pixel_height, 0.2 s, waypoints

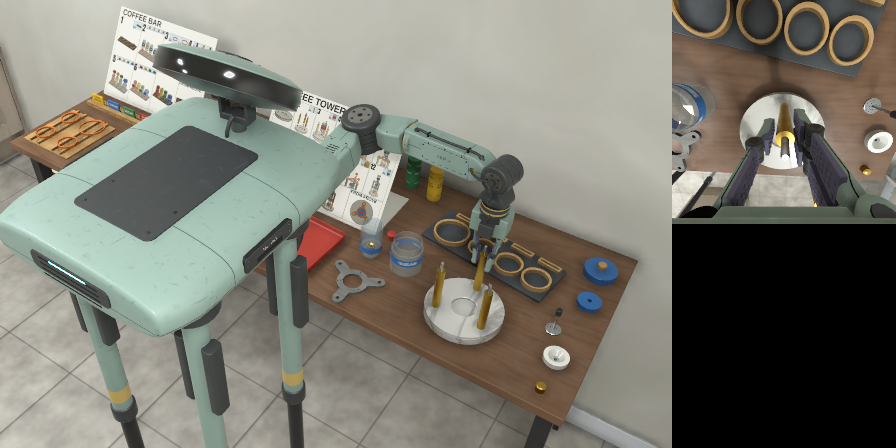R 364 1119 1155, 0 100 0, 87 0 -50, 24. Base. Camera 1253, 1 66 75, 100 -2 0

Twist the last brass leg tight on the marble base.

R482257134500440500500 B499500500
